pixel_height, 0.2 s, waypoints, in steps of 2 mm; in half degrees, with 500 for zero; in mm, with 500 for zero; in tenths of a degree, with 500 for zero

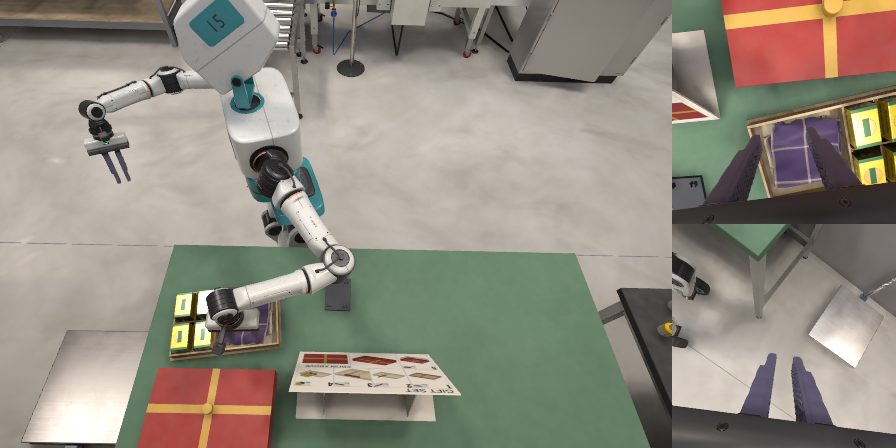R -780 1060 863, 6 93 -35, -89 -11 -44, 22. L -243 1054 281, 1 100 0, -100 1 -3, 61. Base. Camera 2017, 2 84 53, 100 -2 0

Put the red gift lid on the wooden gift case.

R122178479500500500500 L244334482500500500500 B500500487
